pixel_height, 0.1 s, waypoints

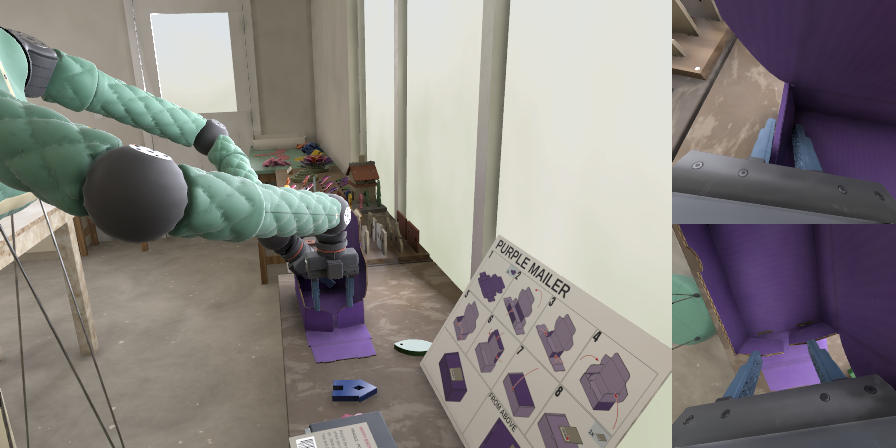R -25 488 994, -1 100 0, 98 1 18, 63. L -40 530 1222, 65 74 20, 17 12 -98, 25. Base. Camera 560, -1 29 96, 100 4 0

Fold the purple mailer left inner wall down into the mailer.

R333303070500500501500 L328280025501499496490 B500500500
